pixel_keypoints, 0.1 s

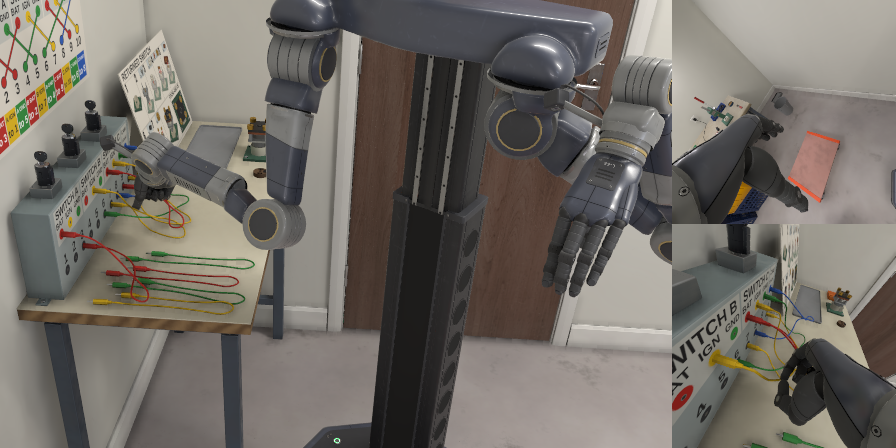R -441 -42 1607, -41 76 50, 13 -50 86, 0, tips 18 38 106, 19 52 108, 7 44 74, -10 40 66, -22 39 60. L 297 45 909, -5 86 50, 58 -39 72, 96, tips 15 12 123, 21 -106 124, 4 -106 125, -13 -107 122, -28 -104 102. Base. Camera 885, 5 -86 -50

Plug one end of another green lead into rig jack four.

R320435488305503488307496488t500504500i501496499m500500500r500499500l500499500 L752424501746524500715581500
